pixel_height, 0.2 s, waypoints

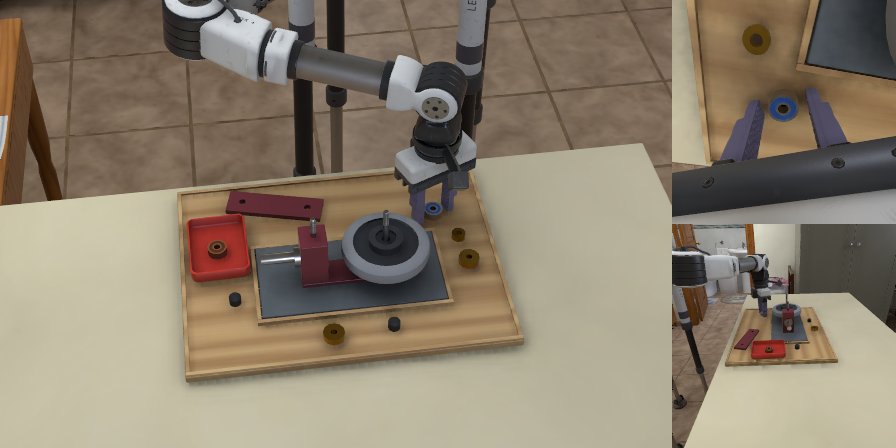R 131 1202 1171, 1 100 0, -86 0 -50, 42. Base. Camera 1227, -1 73 69, 100 1 0

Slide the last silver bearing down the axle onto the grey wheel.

R432207025500499500458 B499500500
